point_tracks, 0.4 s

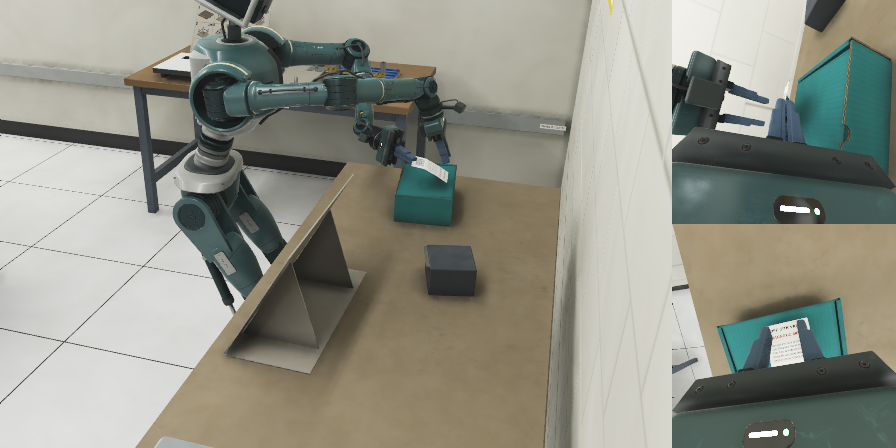R 313 -193 2085, 35 86 37, -20 45 -87, 36. L 218 -186 2113, 61 49 -62, -19 85 48, 0. Base. Camera 1757, 1 -89 -46
0: (432.3, 116.6, 2.041)
1: (445.5, 151.7, 2.110)
2: (444.2, 158.9, 2.061)
10: (383.3, 141.3, 2.188)
11: (409.7, 161.7, 2.118)
12: (411.4, 155.5, 2.108)
base: (0.000, 0.000, 0.000)

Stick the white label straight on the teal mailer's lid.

0: (431.6, 118.8, 2.044)
1: (445.0, 153.7, 2.112)
2: (443.7, 161.0, 2.064)
10: (382.9, 142.7, 2.193)
11: (409.1, 163.3, 2.122)
12: (410.7, 157.1, 2.113)
